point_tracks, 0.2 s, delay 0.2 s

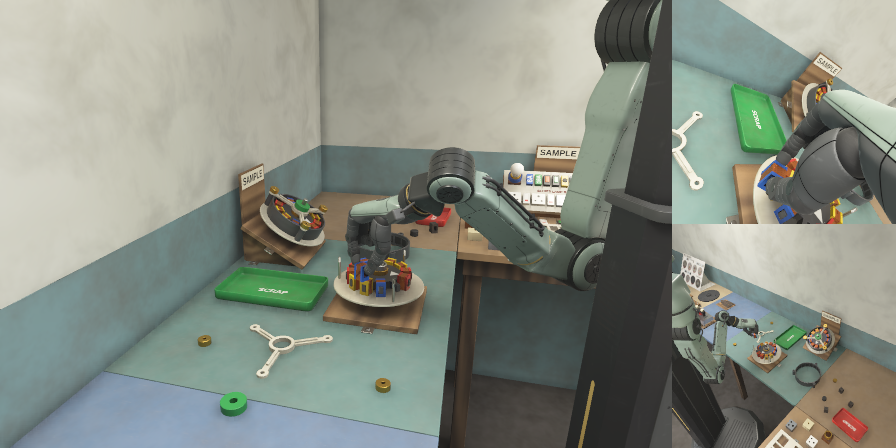R 52 72 901, -16 87 47, -62 -46 64, 8, tips 20 37 149, 21 73 150, 9 54 76, -13 52 67. Base. Camera 512, 0 -95 -32
0: (374.1, 205.3, 0.845)
1: (366.8, 264.2, 0.892)
2: (357.2, 256.8, 0.910)
3: (0.020, 0.037, 0.149)
4: (0.021, 0.073, 0.150)
5: (0.009, 0.054, 0.076)
6: (-0.013, 0.052, 0.067)
base: (0.000, 0.000, 0.000)

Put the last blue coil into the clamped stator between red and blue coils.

0: (412.2, 201.4, 0.869)
1: (403.2, 257.3, 0.922)
2: (397.3, 251.9, 0.937)
3: (0.021, 0.045, 0.147)
4: (0.022, 0.065, 0.148)
5: (0.009, 0.053, 0.077)
